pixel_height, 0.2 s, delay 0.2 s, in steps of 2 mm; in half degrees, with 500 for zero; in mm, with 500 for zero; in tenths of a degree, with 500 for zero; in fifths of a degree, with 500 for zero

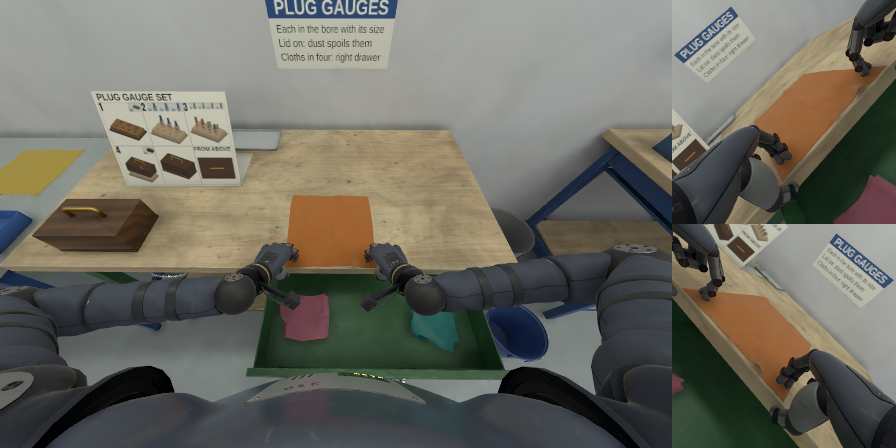R 107 582 270, -7 97 21, -29 -22 93, 31, tips 15 24 124, 24 70 126, 6 71 126, -10 40 66, -21 39 60. L -132 582 271, 6 98 21, -28 22 -94, 31, tips 15 -24 124, 24 -70 125, 6 -70 125, -10 -40 66, -21 -39 60. Base. Head 0 54. Camera 1493, 0 81 58, 100 0 0

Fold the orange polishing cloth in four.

R373269451531500509499t500500500i500500499m500499499r500500500l500500500 L289269451531500491499t500500500i500500500m500501500r500500500l500500499 B500500500
